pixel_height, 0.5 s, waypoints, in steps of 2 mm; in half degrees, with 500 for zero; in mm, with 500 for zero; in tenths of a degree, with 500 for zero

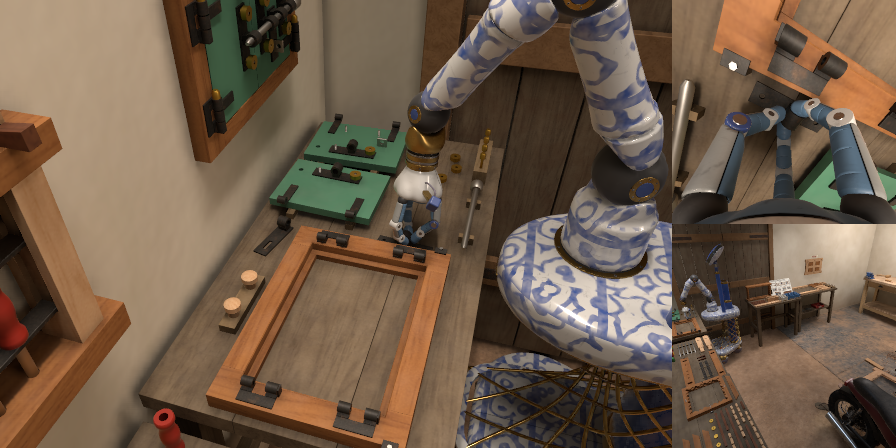R 137 731 848, -8 98 -19, -93 0 35, 9, tips 0 -6 145, 16 9 146, -12 7 146. Base. Camera 1557, -1 64 77, 100 1 0

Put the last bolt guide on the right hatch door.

R411213439500500500491t500508496i490494495m511492494 B500500500
